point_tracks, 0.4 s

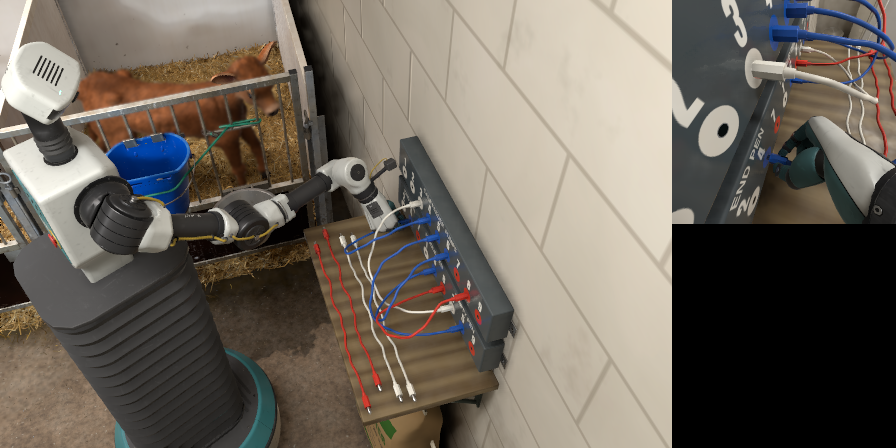R 180 -7 1707, 55 19 81, 24 90 -37, 2, tips 15 35 124, 16 59 125, 7 45 63, -10 43 55, -22 42 50. Base. Camera 1350, -5 -67 -74
0: (379.4, 211.4, 1.610)
1: (399.7, 217.0, 1.711)
2: (401.9, 224.1, 1.703)
3: (0.015, 0.035, 0.124)
4: (0.016, 0.059, 0.125)
5: (0.007, 0.045, 0.063)
6: (-0.010, 0.043, 0.055)
7: (-0.022, 0.042, 0.050)
base: (0.000, 0.000, 0.000)

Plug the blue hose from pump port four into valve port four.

0: (381.3, 209.9, 1.610)
1: (401.6, 215.7, 1.711)
2: (403.7, 222.3, 1.704)
3: (0.021, 0.067, 0.109)
4: (0.022, 0.028, 0.109)
5: (0.007, 0.045, 0.062)
7: (-0.021, 0.042, 0.051)
